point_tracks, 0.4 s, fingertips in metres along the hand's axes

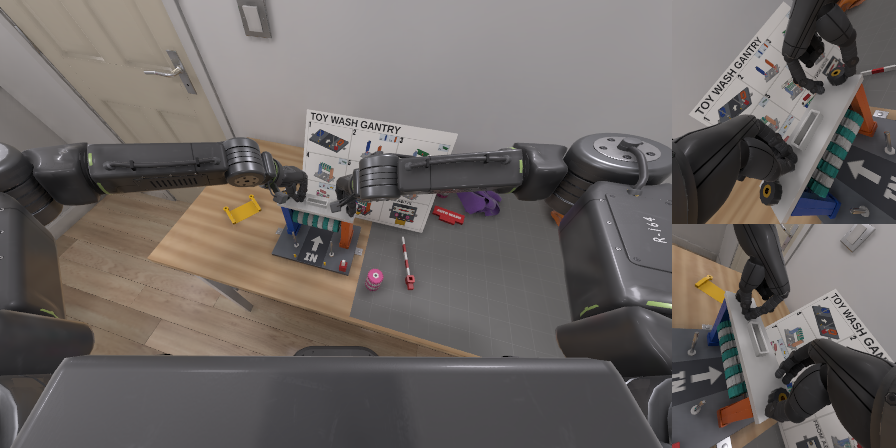R 25 -47 566, 0 56 83, -37 -77 52, 30, tips 10 13 105, 19 56 105, 5 56 106, -9 36 47, -18 35 43. L -98 -68 589, -1 55 83, -63 65 -43, 0, tips 12 -36 104, 20 -41 105, 5 -42 105, -8 -36 47, -18 -35 43. Base. Head 0 56. Camera 621, 0 -55 -83
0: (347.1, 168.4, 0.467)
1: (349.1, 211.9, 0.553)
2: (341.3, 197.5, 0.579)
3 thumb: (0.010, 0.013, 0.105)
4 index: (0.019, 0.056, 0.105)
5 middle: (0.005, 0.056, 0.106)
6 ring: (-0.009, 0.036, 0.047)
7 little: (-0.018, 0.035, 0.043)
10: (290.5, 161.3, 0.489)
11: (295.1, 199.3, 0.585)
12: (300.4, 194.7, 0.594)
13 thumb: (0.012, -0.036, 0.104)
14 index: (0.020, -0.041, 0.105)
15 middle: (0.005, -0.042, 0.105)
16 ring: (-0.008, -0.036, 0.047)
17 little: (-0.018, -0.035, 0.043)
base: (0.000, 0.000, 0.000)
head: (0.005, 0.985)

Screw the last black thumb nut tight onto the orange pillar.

0: (342.4, 165.5, 0.472)
1: (344.9, 207.1, 0.562)
2: (337.2, 196.8, 0.581)
3 thumb: (0.013, 0.019, 0.104)
4 index: (0.019, 0.058, 0.105)
5 middle: (0.005, 0.058, 0.106)
6 ring: (-0.009, 0.035, 0.047)
10: (291.2, 164.1, 0.498)
11: (295.6, 201.1, 0.594)
12: (300.8, 196.6, 0.603)
13 thumb: (0.014, -0.048, 0.100)
14 index: (0.019, -0.038, 0.103)
15 middle: (0.005, -0.037, 0.103)
16 ring: (-0.008, -0.036, 0.046)
17 little: (-0.018, -0.034, 0.043)
base: (0.000, 0.000, 0.001)
